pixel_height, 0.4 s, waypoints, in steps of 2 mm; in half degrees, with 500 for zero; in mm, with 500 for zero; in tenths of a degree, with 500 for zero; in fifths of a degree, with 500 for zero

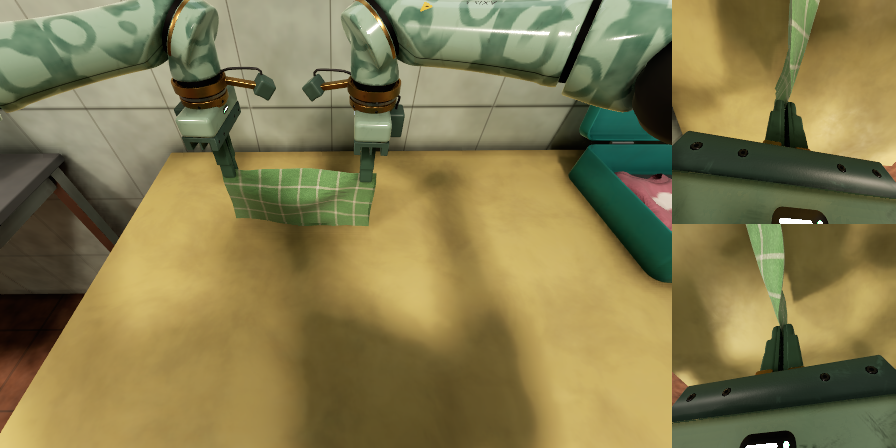R 51 315 399, 0 100 0, 5 0 100, 2. L -182 315 411, 1 100 0, -7 0 -100, 2. Base. Head 0 48. Camera 1254, 0 74 67, 100 0 0

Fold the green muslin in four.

R363191469500526500499 L232166469500525500499 B500500500
